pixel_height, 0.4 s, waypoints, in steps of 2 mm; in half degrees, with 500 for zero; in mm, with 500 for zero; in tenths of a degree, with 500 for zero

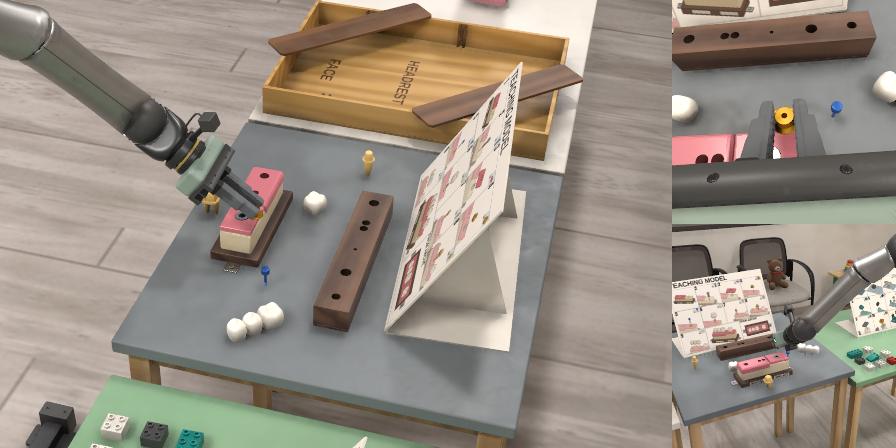R -104 1093 1433, 78 60 -19, -24 1 -97, 16. Base. Camera 1979, 2 62 79, 100 -3 0

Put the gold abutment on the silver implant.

R239199440500499501484
